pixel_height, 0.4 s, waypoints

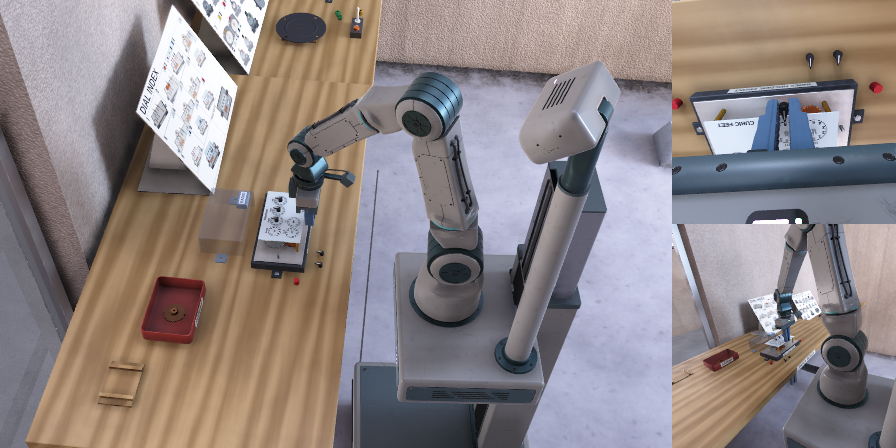R -38 1402 1244, 1 100 0, -10 0 -100, 9. Base. Camera 1489, 1 75 66, 100 -2 0

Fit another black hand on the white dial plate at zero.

R292213094500500500491 B500500500
